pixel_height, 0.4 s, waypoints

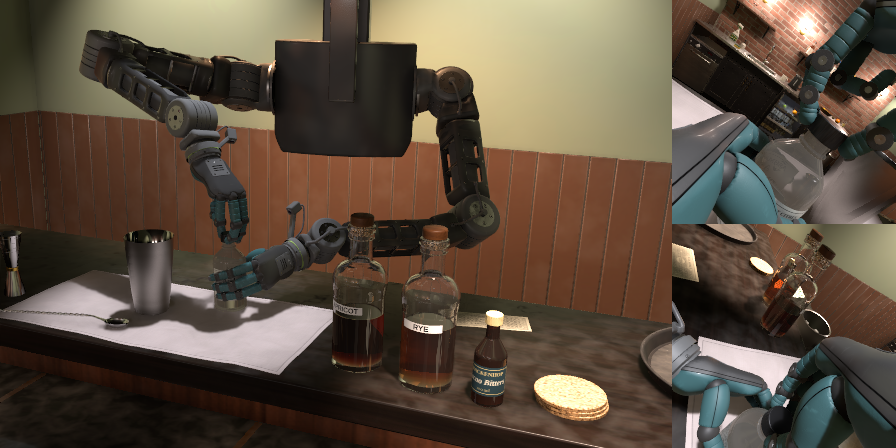R -184 370 1238, 0 100 1, 62 1 -79, 23, tips 15 25 125, 24 63 126, 6 63 126, -10 40 63. L -203 452 1239, -95 30 -1, 0 3 100, 35, tips 15 -19 123, 21 -67 125, 4 -69 124, -12 -75 121. Base. Camera 513, 1 27 96, 100 -3 0

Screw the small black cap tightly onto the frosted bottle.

R227234141500513500485t500507499i499496499m500498499r500501499 L218276060500500500485t501466490i498520494m500511497r500509498 B500500500
